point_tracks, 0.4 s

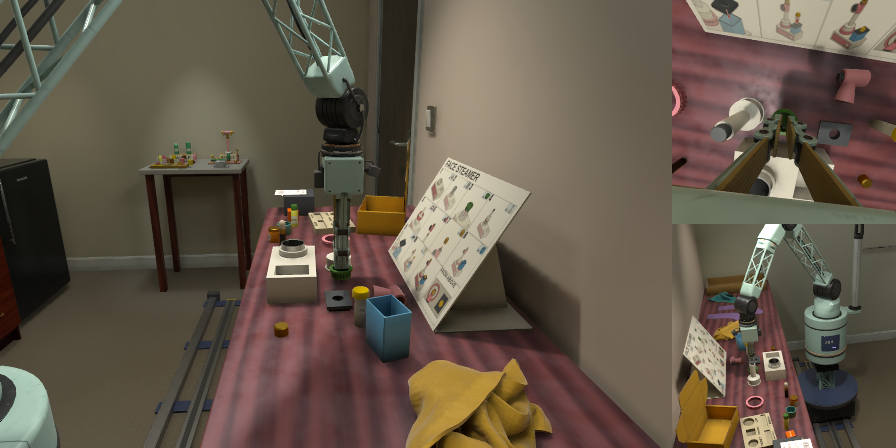R 12 79 990, 0 96 29, 9 29 -95, 10. Base. Camera 423, 0 -96 -29
0: (340.5, 207.0, 0.955)
1: (339.5, 254.4, 1.005)
2: (340.8, 259.1, 0.976)
base: (0.000, 0.000, 0.000)

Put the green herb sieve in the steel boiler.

0: (326.9, 173.4, 0.940)
1: (326.4, 223.8, 0.984)
2: (327.6, 226.4, 0.965)
